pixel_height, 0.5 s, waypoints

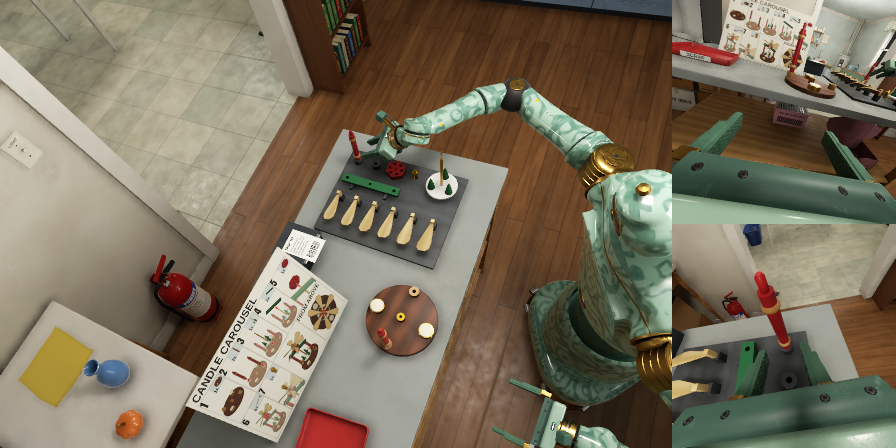R -136 1166 870, -73 63 27, 35 0 94, 43. L 165 1246 112, -87 17 46, 46 -3 89, 110. Base. Camera 1263, -18 87 46, 98 20 0

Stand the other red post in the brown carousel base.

R354149078500500500500 L505405017 B500500500
